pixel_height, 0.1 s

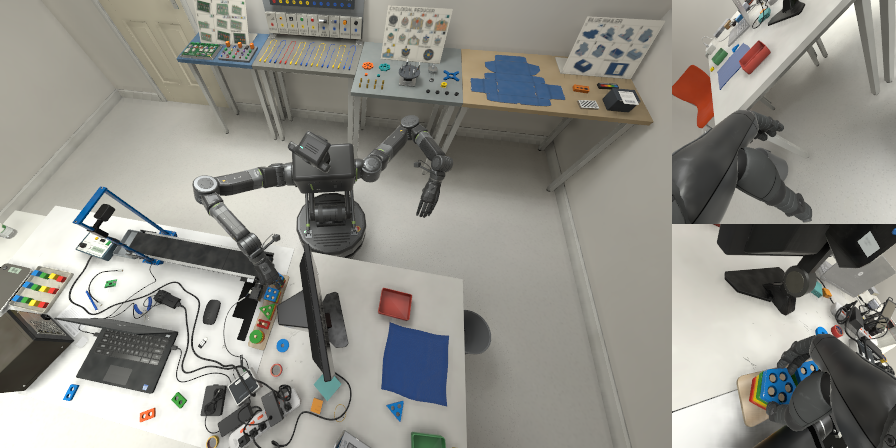R -298 1094 316, 0 100 0, 54 0 -84, 44, tips 15 17 124, 24 76 125, 6 77 125, -10 43 56, -22 42 51. L 388 1090 681, 0 100 -1, 38 0 92, 96, tips 15 12 123, 21 -106 124, 4 -106 125, -13 -107 122, -28 -104 102. Base. Camera 1163, -3 88 47, 100 3 0

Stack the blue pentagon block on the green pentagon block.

R276277069500500500485t500508499i500496500m500496499r500500500l501499501 L421204073
